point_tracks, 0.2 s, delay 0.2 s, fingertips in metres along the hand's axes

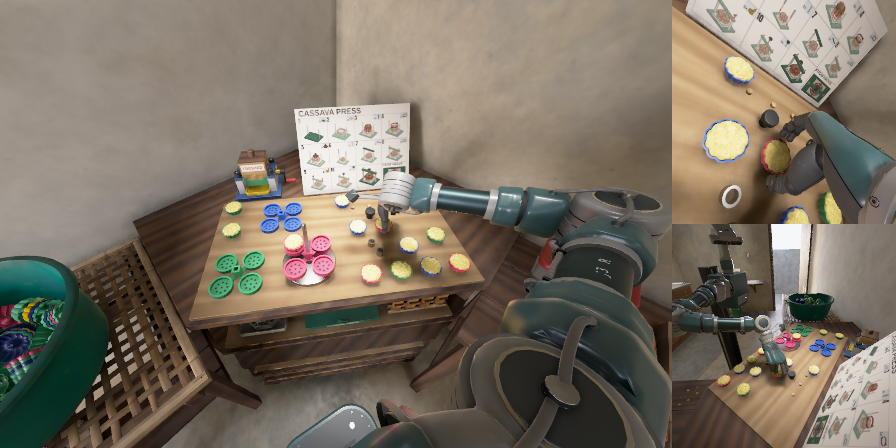R 152 -10 706, 10 70 71, 12 -71 69, 63, tips 15 8 125, 24 86 126, 7 85 125, -10 40 66, -21 39 60. Base. Head -28 46. Camera 553, 0 -69 -72
0: (385.2, 189.2, 0.622)
1: (383.5, 229.5, 0.678)
2: (382.7, 211.1, 0.735)
3 thumb: (0.015, 0.008, 0.125)
4 index: (0.024, 0.086, 0.126)
5 middle: (0.007, 0.085, 0.125)
6 ring: (-0.010, 0.040, 0.066)
7 little: (-0.021, 0.039, 0.060)
base: (0.000, 0.000, 0.000)
head: (-0.491, 0.806)

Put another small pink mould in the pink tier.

0: (384.3, 192.1, 0.629)
1: (382.6, 231.4, 0.687)
2: (381.9, 213.5, 0.742)
3 thumb: (0.015, 0.009, 0.125)
4 index: (0.024, 0.084, 0.126)
5 middle: (0.006, 0.084, 0.125)
7 little: (-0.021, 0.039, 0.059)
head: (-0.490, 0.806)
